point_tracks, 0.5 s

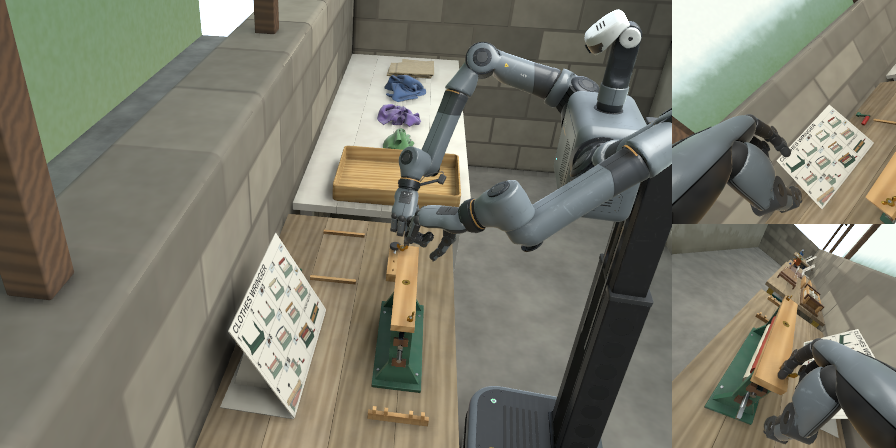R 204 36 1793, -3 86 51, -32 48 -82, 33, tips 16 11 123, 26 78 125, 6 44 75, -13 40 67. L 178 47 1272, -27 74 62, 85 49 -21, 26, tips 16 -18 124, 26 -75 125, 6 -44 75, -13 -40 67. Base. Camera 1225, 2 -85 -53
0: (408.6, 199.2, 1.732)
1: (406.9, 230.8, 1.815)
2: (402.8, 239.9, 1.772)
3: (0.016, 0.011, 0.123)
4: (0.026, 0.078, 0.125)
5: (0.006, 0.044, 0.075)
6: (-0.013, 0.040, 0.067)
10: (443.4, 201.8, 1.199)
11: (430.9, 251.4, 1.268)
12: (411.6, 240.5, 1.277)
13: (0.016, -0.018, 0.124)
14: (0.026, -0.075, 0.125)
15: (0.006, -0.044, 0.075)
16: (-0.013, -0.040, 0.067)
base: (0.000, 0.000, 0.000)

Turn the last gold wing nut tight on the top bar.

0: (409.0, 202.1, 1.719)
1: (407.4, 233.6, 1.804)
2: (403.2, 243.3, 1.758)
3: (0.016, 0.012, 0.123)
4: (0.027, 0.084, 0.125)
10: (443.7, 202.1, 1.198)
11: (431.1, 251.7, 1.267)
12: (411.9, 240.7, 1.277)
14: (0.026, -0.075, 0.124)
